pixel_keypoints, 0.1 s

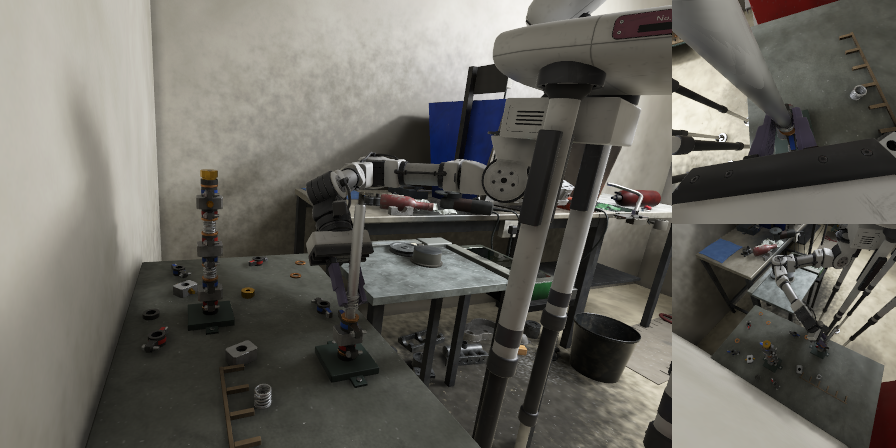R 27 127 635, 21 86 -46, -93 3 -37, 24. Base. Camera 1167, 8 -97 -25

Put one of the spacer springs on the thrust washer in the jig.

R499527505518618499508620513 B500500500
